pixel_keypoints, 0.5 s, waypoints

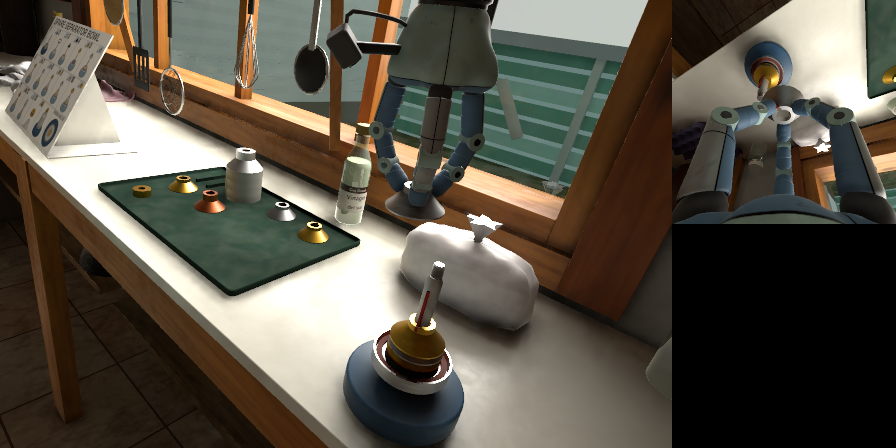R 78 -39 396, -9 89 45, 15 -43 89, 22, tips 0 -19 147, 16 10 146, -17 9 146. Base. Camera 351, 16 -90 -41

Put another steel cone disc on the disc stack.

R658308468616516484613497453t500506498i494496498m506496497 B500500500
